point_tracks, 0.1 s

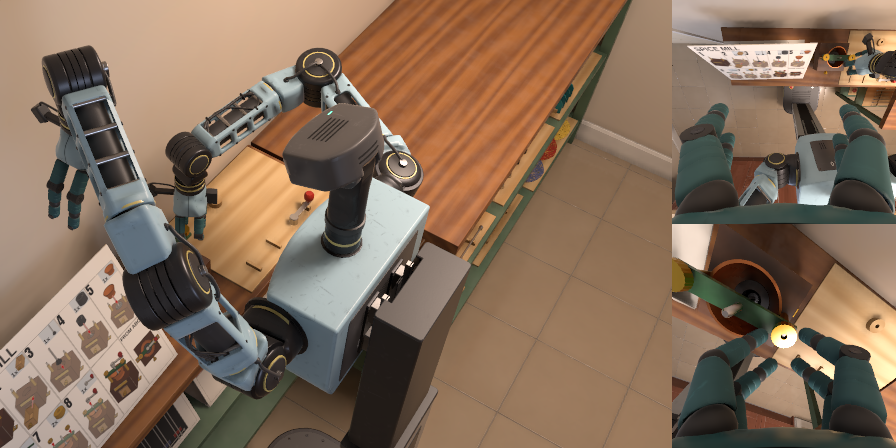R -300 11 1814, -9 65 76, 0 -76 65, 31, tips 18 -24 131, 19 23 131, -19 16 129, -19 -15 129. L -364 -53 1308, -9 65 76, 51 -62 59, 112, tips 19 66 131, 19 -66 131, -19 -66 131, -19 66 131. Base. Camera 1572, 9 -65 -76
0: (189.4, 189.4, 1.723)
1: (190.0, 237.6, 1.798)
2: (192.6, 219.1, 1.831)
3: (0.018, -0.024, 0.131)
4: (0.019, 0.023, 0.131)
5: (-0.019, 0.016, 0.129)
6: (-0.019, -0.015, 0.129)
10: (83.0, 129.8, 1.217)
11: (121.8, 162.5, 1.347)
12: (62.6, 214.7, 1.269)
13: (0.019, 0.066, 0.131)
14: (0.019, -0.066, 0.131)
15: (-0.019, -0.066, 0.131)
16: (-0.019, 0.066, 0.131)
base: (0.000, 0.000, 0.000)

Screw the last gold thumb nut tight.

0: (188.1, 185.4, 1.731)
1: (196.0, 232.4, 1.809)
2: (184.3, 216.4, 1.834)
3: (0.018, -0.023, 0.130)
4: (0.019, 0.024, 0.131)
5: (-0.019, 0.022, 0.130)
6: (-0.019, -0.022, 0.131)
10: (82.5, 129.7, 1.217)
11: (121.5, 162.3, 1.347)
12: (62.3, 214.6, 1.269)
